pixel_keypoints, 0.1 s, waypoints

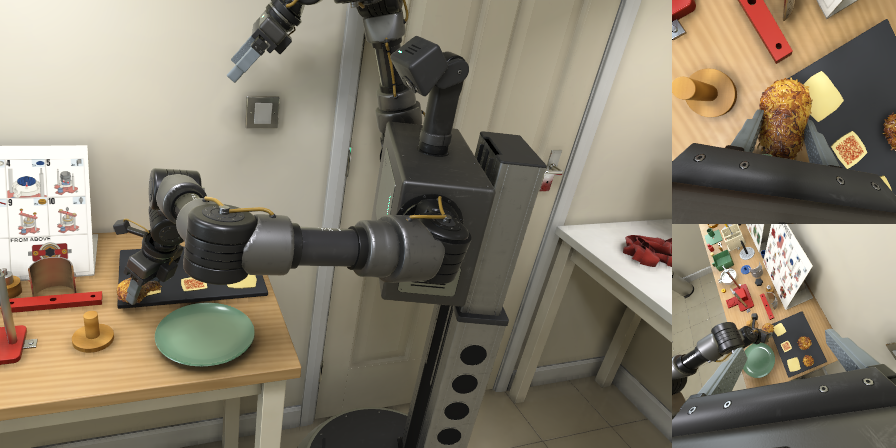R -196 -311 1097, -70 65 30, -10 -50 86, 110. L -406 140 1174, -43 70 56, 44 -38 81, 54. Base. Camera 778, 11 -88 -47

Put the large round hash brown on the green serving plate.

R440195501398277501402252501 L321552477322598480294626475 B500500500
